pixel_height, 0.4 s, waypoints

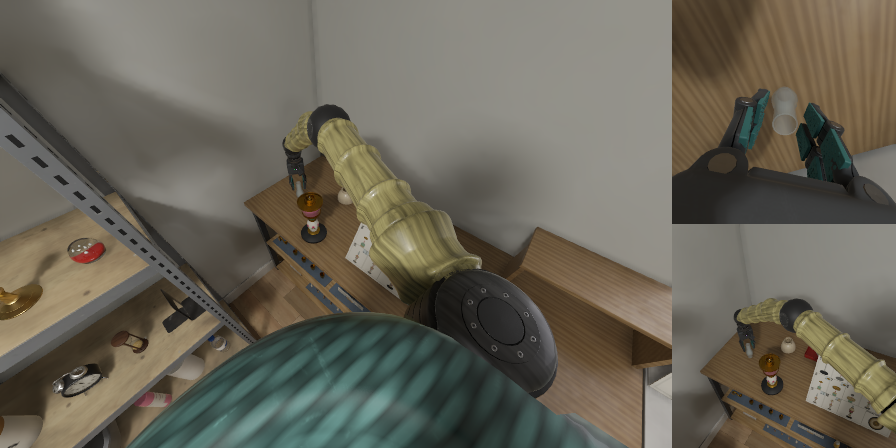R -200 775 932, 0 100 1, -99 0 -17, 48. Base. Head -39 50. Camera 878, 0 76 65, 100 0 0

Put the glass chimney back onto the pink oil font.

R298183103500500500473 B500500500 E500500
